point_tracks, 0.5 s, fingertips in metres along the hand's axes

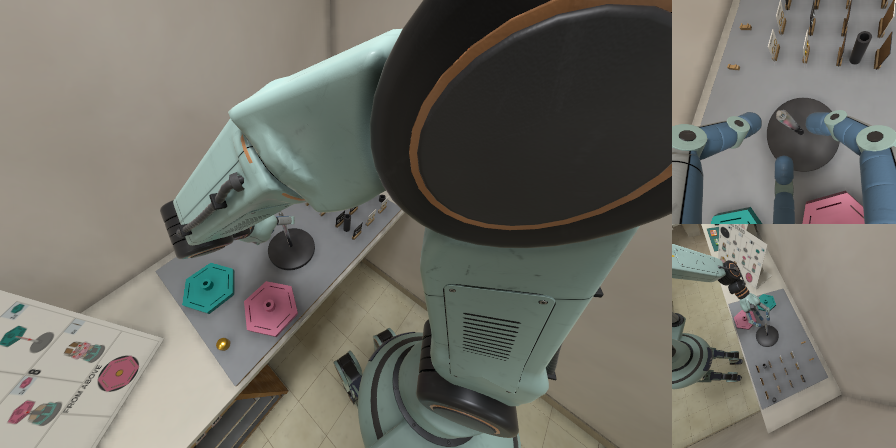R -152 -12 561, 16 -6 99, 49 87 -2, 44, tips 0 -31 146, 26 15 146, -26 15 147. Base. Camera 1498, 0 -59 -81
0: (248.5, 220.7, 0.443)
1: (268.0, 207.0, 0.562)
2: (280.4, 229.4, 0.560)
3 thumb: (0.000, -0.031, 0.146)
4 index: (0.026, 0.015, 0.146)
5 middle: (-0.026, 0.015, 0.147)
base: (0.000, 0.000, 0.000)

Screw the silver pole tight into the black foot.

0: (262.5, 166.0, 0.451)
1: (270.5, 195.5, 0.565)
2: (282.0, 212.4, 0.535)
3 thumb: (0.000, -0.030, 0.146)
